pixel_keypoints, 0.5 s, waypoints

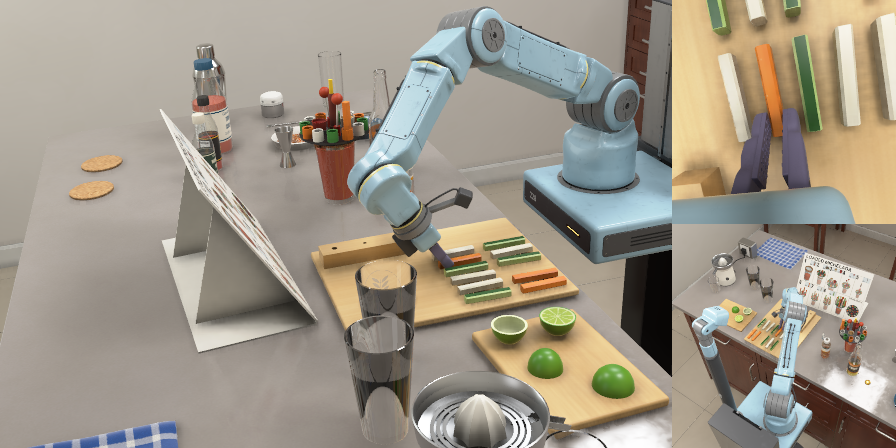R 184 61 1421, 60 65 46, 23 41 -88, 12. Base. Camera 714, -8 -90 -43

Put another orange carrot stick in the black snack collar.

R567482502604546500610557503 B500500500
